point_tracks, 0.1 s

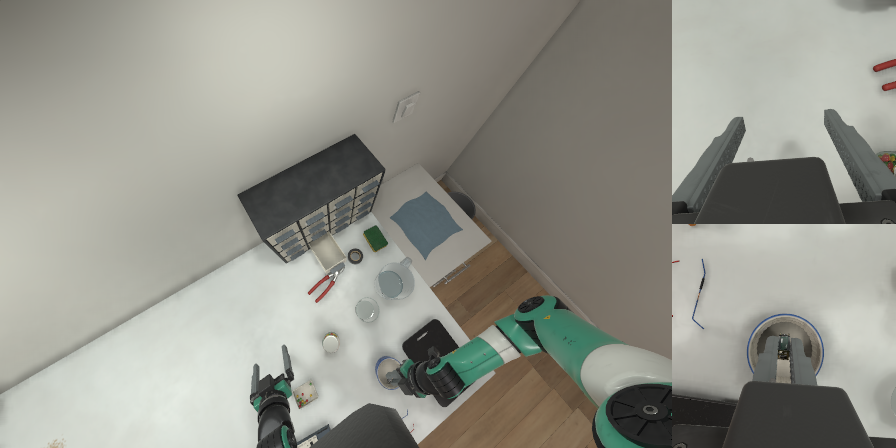R 174 479 699, -30 55 78, -60 -74 29, 11. L -190 394 656, -32 -16 93, 84 -50 20, 80. Base. Camera 1654, 0 -36 -93
0: (413.0, 377.0, 0.605)
1: (394.5, 382.4, 0.695)
2: (387.7, 372.9, 0.704)
10: (272.0, 394.3, 0.544)
11: (285.0, 347.7, 0.666)
12: (254.1, 369.0, 0.646)
base: (0.000, 0.000, 0.000)

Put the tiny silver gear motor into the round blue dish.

0: (409.7, 373.5, 0.634)
1: (390.7, 377.3, 0.725)
2: (386.6, 371.4, 0.731)
10: (272.0, 394.3, 0.544)
11: (285.0, 347.8, 0.666)
12: (254.1, 369.0, 0.646)
